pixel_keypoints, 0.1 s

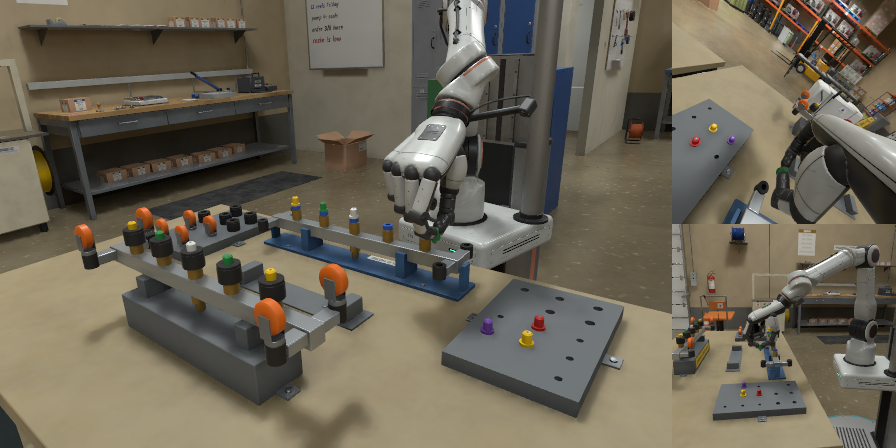R 154 22 760, 0 96 27, -64 21 -74, 0, tips 25 51 154, 26 79 156, 9 64 89, -15 61 79, -31 59 72. Base. Camera 402, -5 -94 -33

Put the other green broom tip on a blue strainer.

R580398556579501555573505556t501507496i501493497m500499500r500501500l501499501 B500500500
